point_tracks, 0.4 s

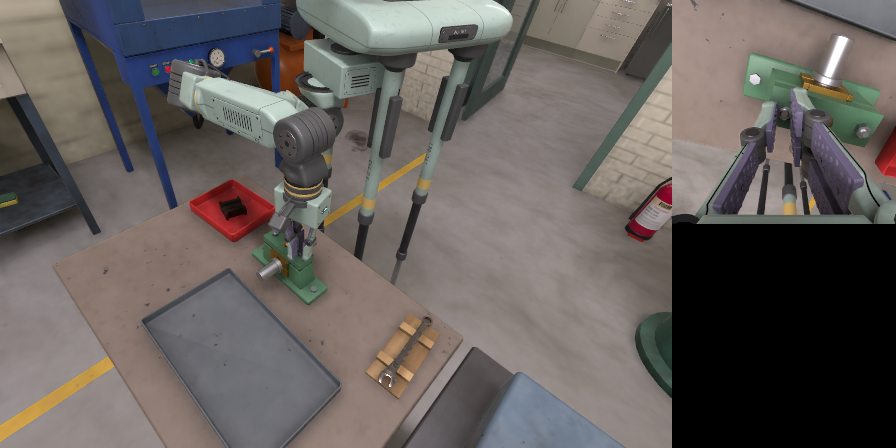R -67 48 684, -8 73 68, -88 -37 29, 12. Base. Camera 620, 8 -72 -69
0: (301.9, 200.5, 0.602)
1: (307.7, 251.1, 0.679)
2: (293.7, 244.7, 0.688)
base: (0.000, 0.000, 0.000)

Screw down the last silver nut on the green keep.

0: (301.4, 200.1, 0.602)
1: (300.8, 253.3, 0.674)
2: (299.9, 242.1, 0.695)
